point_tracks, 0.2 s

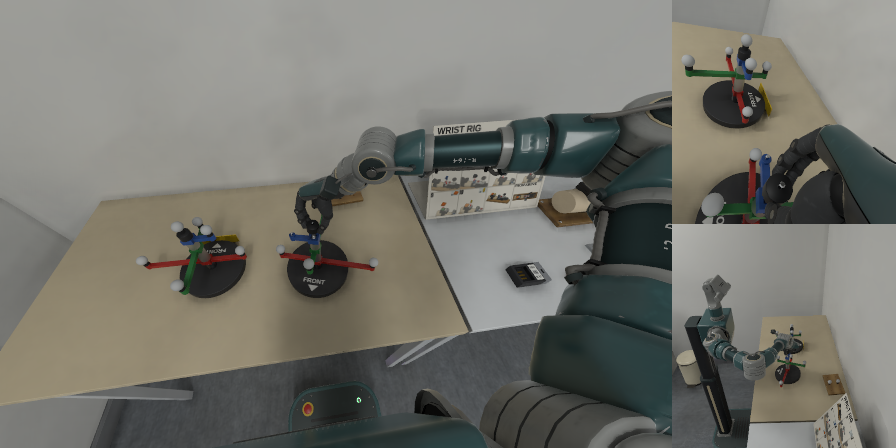R -52 3 528, -11 78 62, -83 -42 37, 21, tips 14 27 124, 23 64 125, 6 63 125, -10 43 56, -22 42 51. Base. Head -8 52. Camera 630, 0 -61 -79
0: (315.4, 177.0, 0.453)
1: (319.5, 228.0, 0.520)
2: (305.1, 220.4, 0.535)
3: (0.014, 0.027, 0.124)
4: (0.023, 0.064, 0.125)
5: (0.006, 0.063, 0.125)
6: (-0.010, 0.043, 0.056)
7: (-0.022, 0.042, 0.051)
base: (0.000, 0.000, 0.000)
head: (-0.139, 0.907)

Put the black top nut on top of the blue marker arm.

0: (314.9, 180.4, 0.466)
1: (316.7, 229.2, 0.533)
2: (307.9, 224.7, 0.543)
3: (0.016, 0.038, 0.122)
4: (0.022, 0.055, 0.123)
5: (0.007, 0.061, 0.124)
6: (-0.010, 0.044, 0.055)
head: (-0.138, 0.907)
